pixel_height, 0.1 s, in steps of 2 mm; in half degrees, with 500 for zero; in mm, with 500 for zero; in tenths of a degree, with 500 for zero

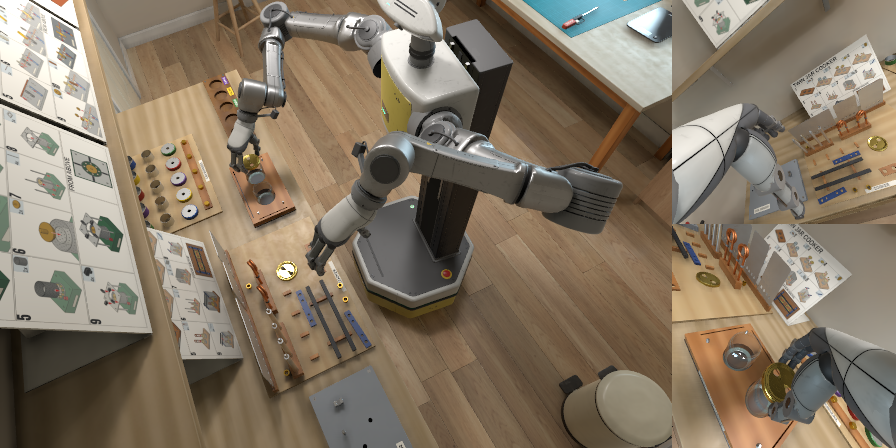R -381 1097 926, 1 100 0, -58 1 -81, 60, tips 12 13 134, 26 88 135, 7 89 135, -11 47 60. L -58 774 417, 0 100 0, 84 0 55, 104, tips 9 10 133, 25 -112 135, 6 -113 135, -11 -113 131. Base. Camera 2061, -7 85 52, 100 8 0

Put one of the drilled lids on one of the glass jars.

R249159482500500500485t500519498i499491500m500490499r500499500 L339245643 B500500500
